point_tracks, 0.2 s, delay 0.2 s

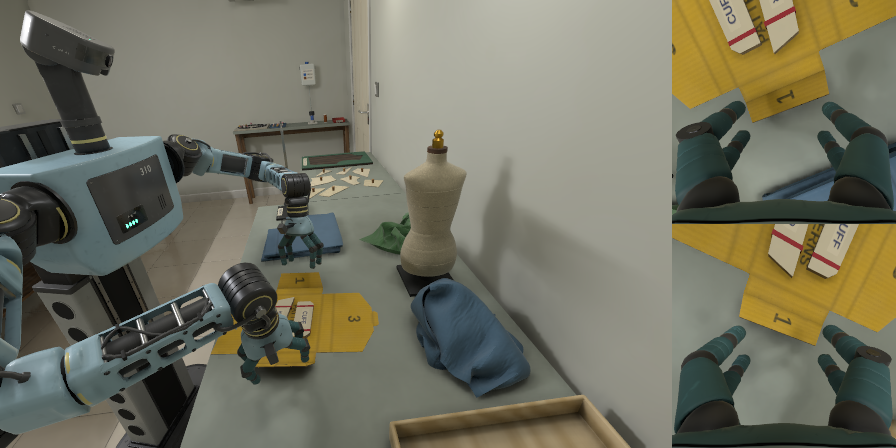R -113 262 593, 7 73 68, 92 -31 24, 80, tips 18 -48 132, 19 48 131, -19 48 131, -19 -48 132. L -102 108 897, 5 98 19, -90 -4 44, 80, tips 18 48 131, 19 -48 131, -19 -48 131, -19 48 131. Base. Camera 564, -6 -89 -45
0: (262.7, 326.5, 0.512)
1: (251.7, 368.6, 0.581)
2: (301.4, 347.0, 0.605)
3: (0.018, -0.048, 0.132)
4: (0.019, 0.048, 0.131)
5: (-0.019, 0.048, 0.131)
6: (-0.019, -0.048, 0.132)
10: (297.2, 219.4, 0.875)
11: (286.3, 258.1, 0.919)
12: (315.0, 261.1, 0.875)
13: (0.018, 0.048, 0.131)
14: (0.019, -0.048, 0.131)
15: (-0.019, -0.048, 0.131)
16: (-0.019, 0.048, 0.131)
base: (0.000, 0.000, 0.000)

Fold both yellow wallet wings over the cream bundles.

0: (263.2, 354.9, 0.507)
1: (252.5, 380.3, 0.594)
2: (303.7, 379.4, 0.588)
3: (0.018, -0.049, 0.132)
4: (0.019, 0.049, 0.131)
6: (-0.019, -0.049, 0.132)
10: (299.9, 227.2, 0.914)
11: (286.4, 266.4, 0.935)
12: (318.7, 265.3, 0.930)
14: (0.019, -0.048, 0.130)
